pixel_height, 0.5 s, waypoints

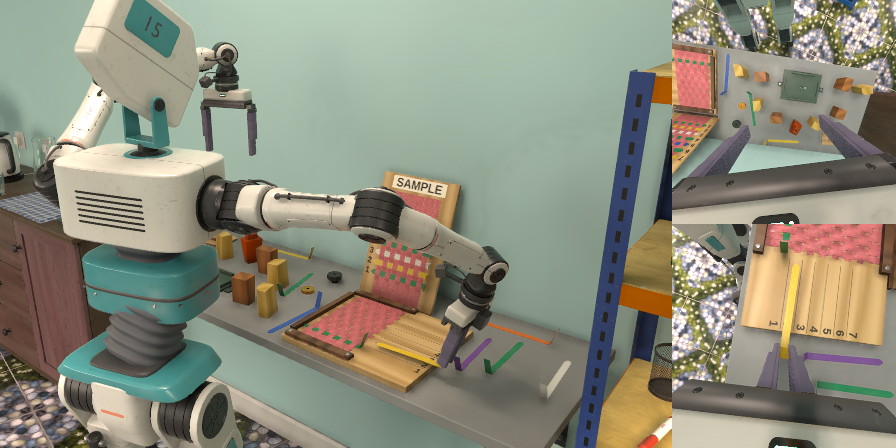R 239 758 1226, -25 95 20, 63 0 78, 15. L -298 409 1761, 0 100 0, -93 0 38, 128. Base. Camera 816, 0 34 94, 100 1 0

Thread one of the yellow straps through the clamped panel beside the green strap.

R433357048500498499495 L230148407 B500500500
